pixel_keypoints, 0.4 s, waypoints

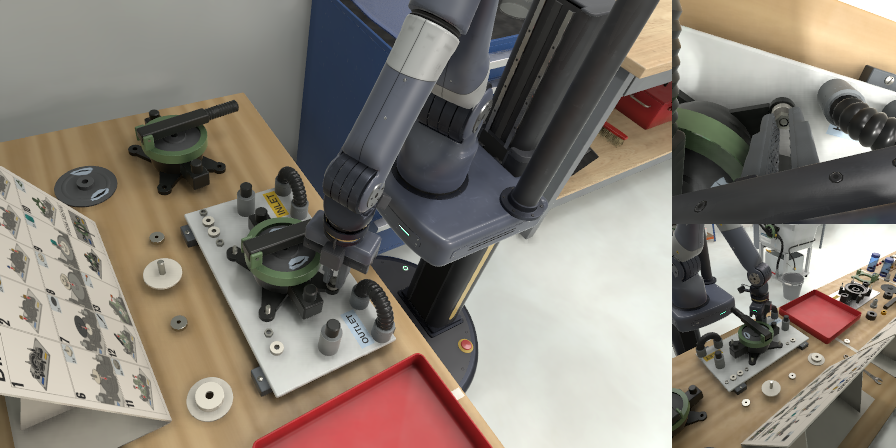R -2 91 876, -12 67 74, 89 40 -22, 12. Base. Camera 740, 13 -66 -74

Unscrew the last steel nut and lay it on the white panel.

R507508500490581490504573510 B500500500
